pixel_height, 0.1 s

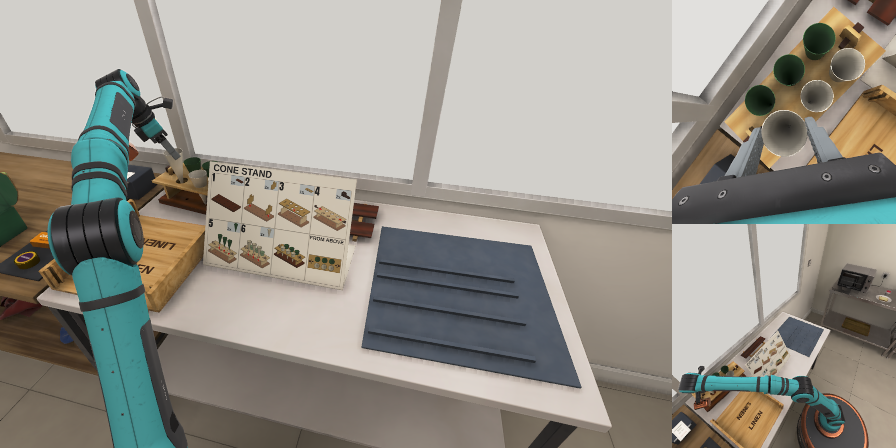R -516 502 1025, 32 92 22, 59 -1 -81, 55. Camera 700, 0 61 79, 100 -1 0

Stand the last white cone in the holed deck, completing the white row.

R175163154501500500496
